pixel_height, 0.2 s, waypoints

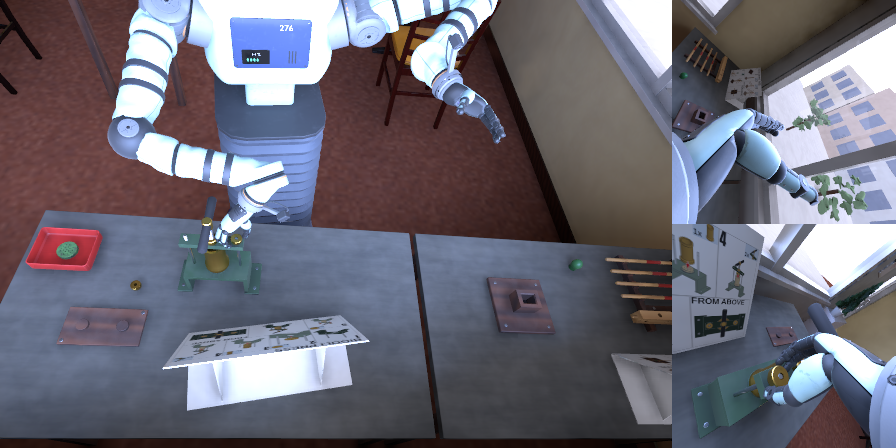R -136 860 497, 0 100 0, -85 0 -52, 31, tips 13 18 105, 20 61 105, 6 61 105. L 342 477 567, -11 -17 -98, -92 -35 17, 81, tips 13 10 103, 18 -89 104, 3 -89 105. Base. Camera 1094, 11 83 54, 99 -13 0

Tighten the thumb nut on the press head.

R235238233500500500498t500503500i500498500m500498500 L479122617 B500500500
